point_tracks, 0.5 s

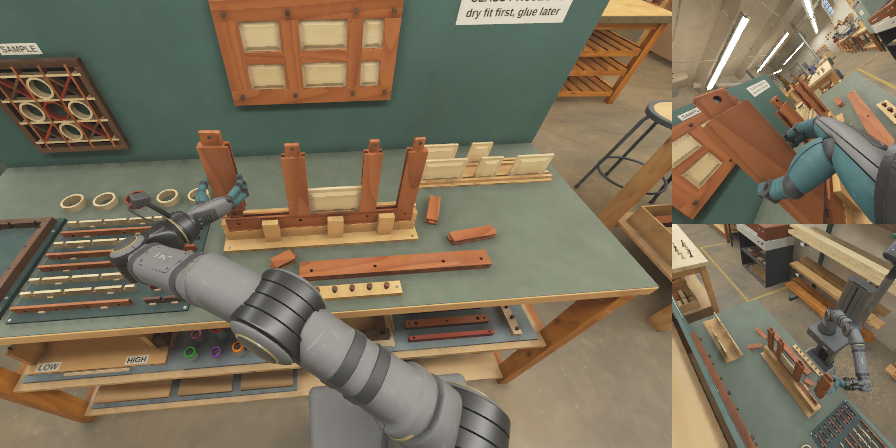R -232 -89 638, -4 -74 67, 100 0 5, 52, tips 13 6 104, 20 70 106, 6 69 105. Base. Head -5 48. Camera 1494, 0 -67 -74
0: (209.2, 222.8, 0.557)
1: (205.5, 180.1, 0.636)
2: (240.6, 180.2, 0.640)
3: (0.013, 0.006, 0.104)
4: (0.020, 0.070, 0.106)
5: (0.006, 0.069, 0.105)
base: (0.000, 0.000, 0.000)
head: (-0.086, 0.839)

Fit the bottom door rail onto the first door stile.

0: (212.8, 219.1, 0.589)
1: (209.9, 179.5, 0.668)
2: (236.2, 178.1, 0.671)
3: (0.014, 0.020, 0.103)
4: (0.020, 0.063, 0.105)
5: (0.005, 0.062, 0.104)
head: (-0.088, 0.839)
